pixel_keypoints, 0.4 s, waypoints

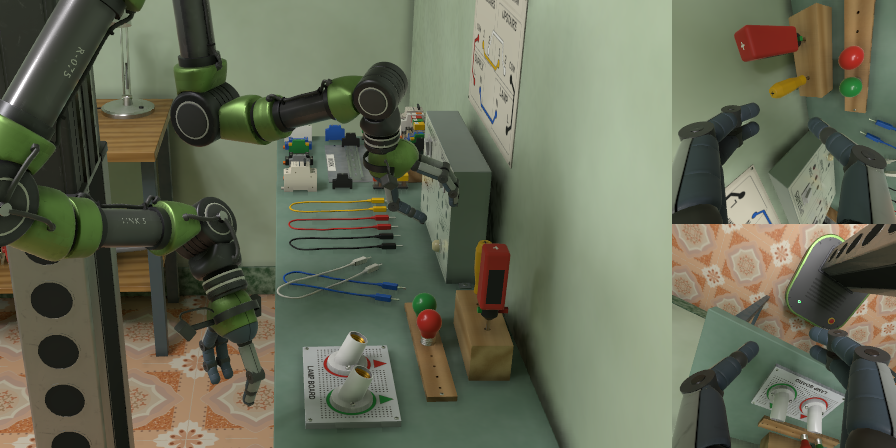R -149 234 1372, -1 91 42, -62 -34 71, 56, tips 0 -37 145, 12 36 146, -12 36 147. L 171 -32 1605, 67 66 33, -72 47 52, 53, tips 0 36 146, 12 -35 146, -12 -35 146. Base. Camera 906, 1 -91 -42

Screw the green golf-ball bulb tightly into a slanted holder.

R397631500415755498385718501t500500500i500500500m500500500 L572467516572562516605527553t500500500i500500500m500500500
